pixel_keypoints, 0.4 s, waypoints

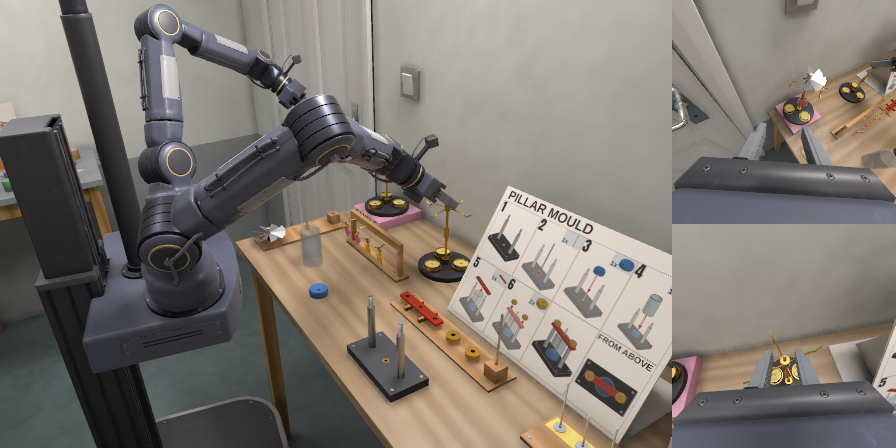R 267 -55 1218, 74 42 52, 37 40 -84, 30. L -54 -331 1538, 78 60 19, -14 45 -88, 50. Camera 699, -6 -89 -45

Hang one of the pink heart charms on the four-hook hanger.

R564414481593444482604456482 L449296500479339500483330500
